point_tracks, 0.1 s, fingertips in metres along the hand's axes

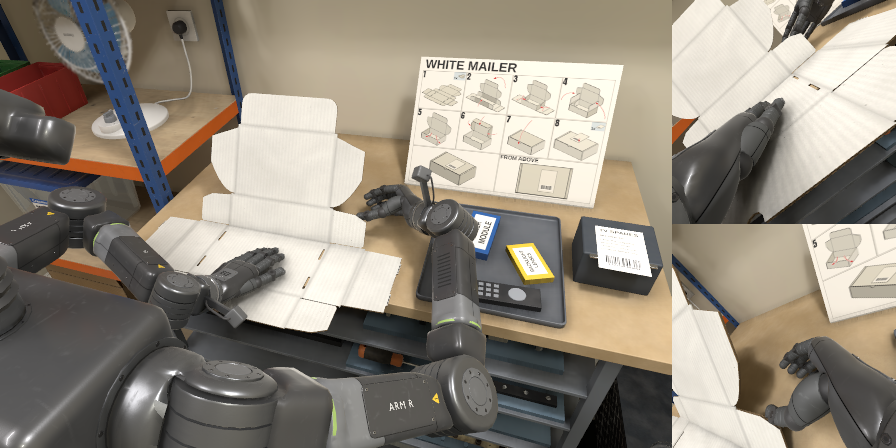R 66 -37 953, -86 17 48, 32 -57 76, 54, tips 15 12 124, 21 81 125, 4 81 125, -12 82 122, -28 84 109. L -158 153 892, 21 57 79, -42 78 -46, 29, tips 55 -104 74, 27 -143 97, 4 -154 101, -18 -145 97, -39 -122 87. Base. Camera 1470, -7 -78 -62
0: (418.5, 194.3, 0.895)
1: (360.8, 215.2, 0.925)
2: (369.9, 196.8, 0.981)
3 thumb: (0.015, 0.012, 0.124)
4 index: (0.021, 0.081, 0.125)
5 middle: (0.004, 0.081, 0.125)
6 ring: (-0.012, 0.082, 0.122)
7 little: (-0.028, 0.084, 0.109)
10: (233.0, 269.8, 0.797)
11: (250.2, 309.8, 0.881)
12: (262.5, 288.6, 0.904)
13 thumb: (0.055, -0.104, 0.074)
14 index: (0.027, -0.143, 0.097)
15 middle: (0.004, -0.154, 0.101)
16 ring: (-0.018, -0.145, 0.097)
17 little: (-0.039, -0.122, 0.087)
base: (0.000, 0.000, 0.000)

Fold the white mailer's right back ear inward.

0: (416.4, 196.8, 0.891)
1: (358.7, 218.8, 0.917)
2: (366.8, 200.0, 0.974)
10: (235.4, 272.1, 0.806)
11: (251.4, 311.6, 0.888)
12: (260.3, 297.5, 0.905)
14 index: (0.027, -0.139, 0.099)
15 middle: (0.006, -0.138, 0.115)
16 ring: (-0.016, -0.140, 0.102)
17 little: (-0.040, -0.124, 0.084)
